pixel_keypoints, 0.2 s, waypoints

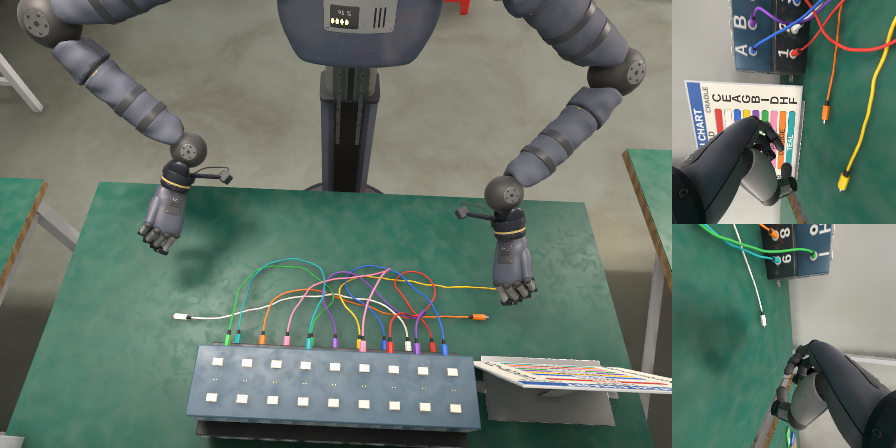R -402 33 948, -68 48 55, 22 85 -47, 10, tips 18 30 106, 18 64 107, 6 44 74, -10 40 66, -21 39 60. L 393 144 912, 60 62 51, 44 -78 43, 10, tips 18 -29 107, 18 -64 108, 6 -43 74, -10 -40 66, -21 -39 60. Base. Camera 1760, 2 -49 -87

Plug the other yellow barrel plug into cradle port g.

R345481500319510502319532498t500500500i500500500m500500500r500500500l500500500 L667554514691587518690601520t500500500i500501500m500500500r500500500l500500500 B500500500
